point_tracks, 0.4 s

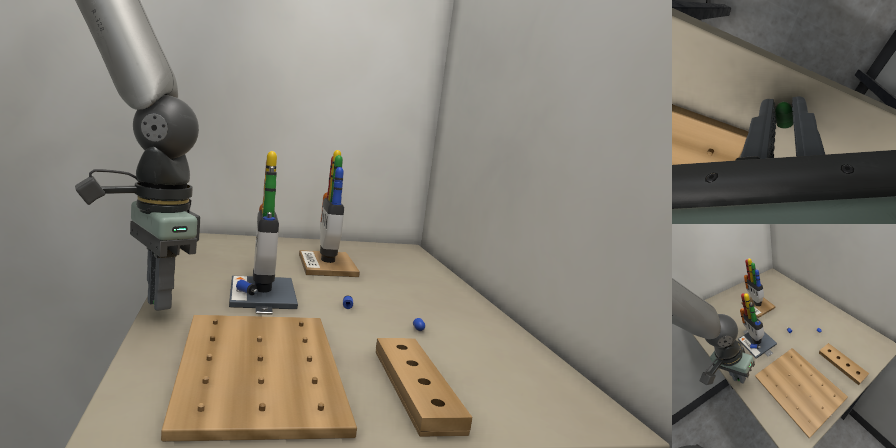R -234 97 669, -11 97 20, -62 -23 75, 14. Base. Camera 281, 10 -97 -20
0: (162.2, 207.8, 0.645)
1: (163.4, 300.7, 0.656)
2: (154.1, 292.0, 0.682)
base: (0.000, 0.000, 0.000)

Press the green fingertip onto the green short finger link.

0: (191.1, 183.9, 0.635)
1: (173.4, 270.1, 0.666)
2: (171.5, 262.6, 0.683)
